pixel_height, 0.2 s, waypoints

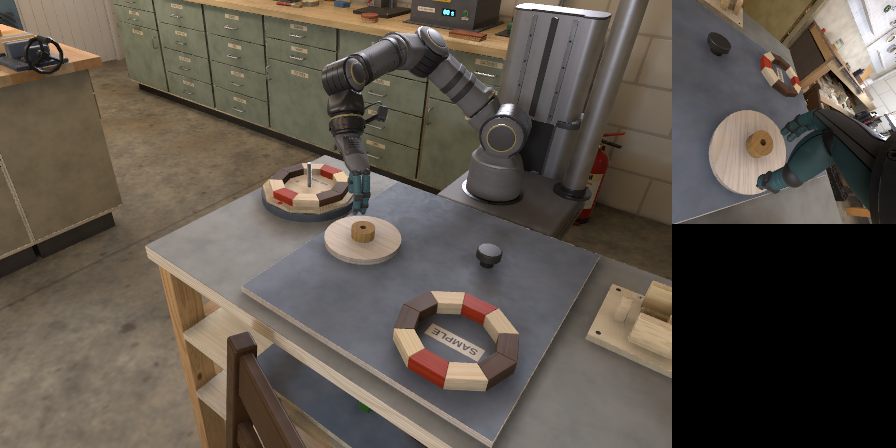R 44 442 765, -3 100 0, 17 1 -98, 61, tips 12 2 105, 18 76 105, 3 76 105. Base. Camera 535, 1 55 84, 100 -1 0

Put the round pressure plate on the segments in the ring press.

R363218063499507497499t500501500i500500500m500500500 B500500500
